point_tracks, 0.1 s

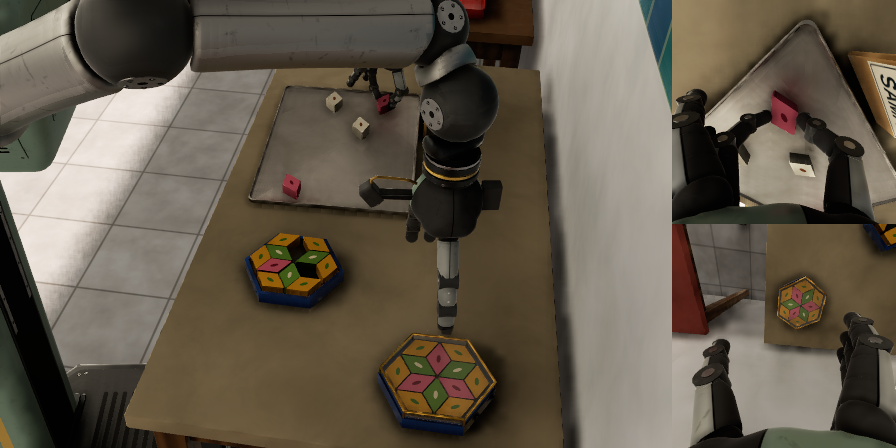R 120 57 928, -1 76 65, -3 -65 76, 126, tips 0 -75 145, 23 74 147, 0 74 147, -23 74 147. L 106 -276 1712, -2 75 66, 63 52 -57, 27, tips 0 24 145, 23 -88 140, 0 -22 147, -23 -90 139. Base. Camera 1741, 0 -76 -65
0: (446.8, 191.7, 0.850)
1: (444.9, 317.2, 0.873)
2: (429.5, 230.5, 0.983)
3: (0.000, -0.075, 0.145)
4: (0.023, 0.074, 0.147)
5: (0.000, 0.074, 0.147)
6: (-0.023, 0.074, 0.147)
10: (387.4, 46.8, 1.633)
11: (391.1, 101.0, 1.698)
12: (376.6, 91.6, 1.726)
13: (0.000, 0.024, 0.145)
14: (0.023, -0.088, 0.140)
15: (0.000, -0.022, 0.147)
16: (-0.023, -0.090, 0.139)
base: (0.000, 0.000, 0.000)

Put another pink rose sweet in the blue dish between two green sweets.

0: (447.0, 191.6, 0.850)
1: (445.1, 317.0, 0.873)
2: (429.6, 230.3, 0.984)
10: (387.7, 38.0, 1.619)
11: (389.1, 91.4, 1.689)
12: (379.1, 85.0, 1.708)
13: (0.000, 0.018, 0.143)
14: (0.023, -0.084, 0.142)
15: (0.000, -0.012, 0.144)
16: (-0.023, -0.087, 0.140)
